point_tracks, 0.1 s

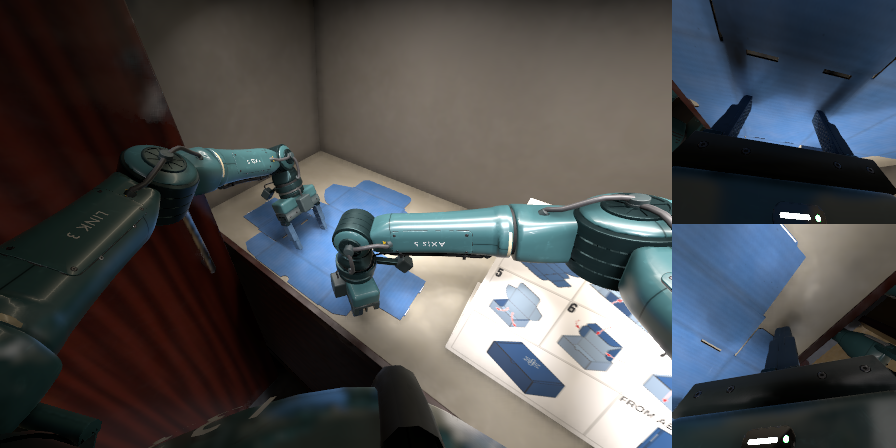R 43 175 541, 6 77 64, 27 60 -75, 0. L -67 28 697, 34 85 40, 63 -52 57, 85. Base. Head 12 42. Camera 506, 0 -74 -67
0: (355.2, 269.7, 0.464)
1: (354.4, 303.8, 0.548)
2: (357.6, 312.0, 0.533)
10: (291.6, 193.0, 0.649)
11: (322.9, 223.2, 0.727)
12: (295.6, 244.8, 0.667)
base: (0.000, 0.000, 0.000)
head: (0.201, 0.739)

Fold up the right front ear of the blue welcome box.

0: (353.4, 263.4, 0.462)
1: (352.6, 298.7, 0.546)
2: (355.8, 306.8, 0.531)
10: (292.6, 199.7, 0.661)
11: (323.1, 228.8, 0.739)
12: (296.2, 250.4, 0.679)
